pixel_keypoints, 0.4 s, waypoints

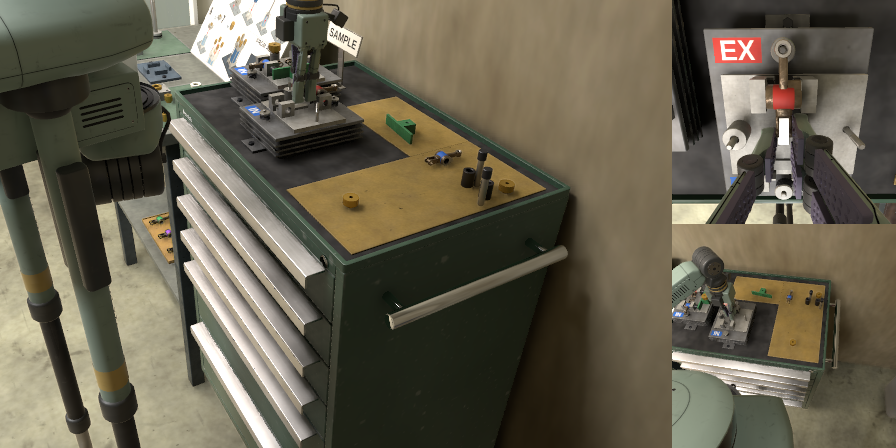R -64 -246 1169, -6 83 55, 51 50 -69, 12. Base. Camera 545, 5 -83 -56

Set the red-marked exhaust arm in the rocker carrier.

R467214507462306503467313510 B500500500
